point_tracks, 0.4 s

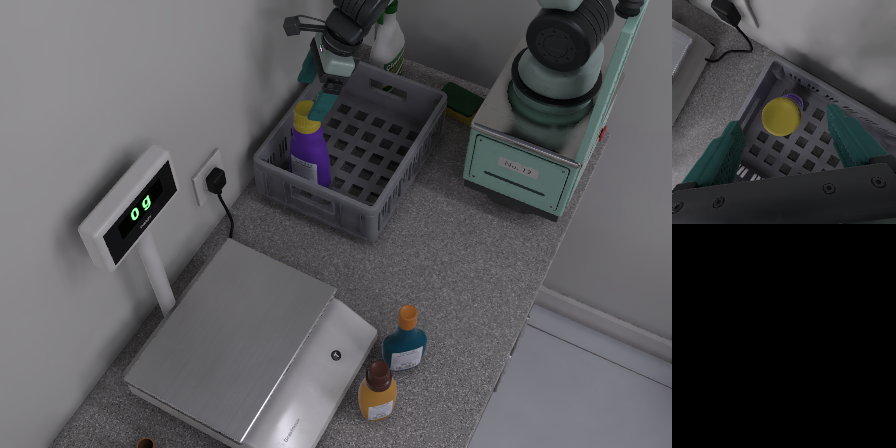R -44 -234 1476, -39 60 70, -21 -80 56, 86. Camera 1334, -1 -57 -82
0: (336.4, 44.7, 1.392)
1: (316.3, 115.4, 1.446)
2: (305.2, 73.9, 1.506)

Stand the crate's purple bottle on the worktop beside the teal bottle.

0: (328.3, 69.5, 1.428)
1: (309.2, 137.4, 1.484)
2: (298.7, 95.7, 1.543)
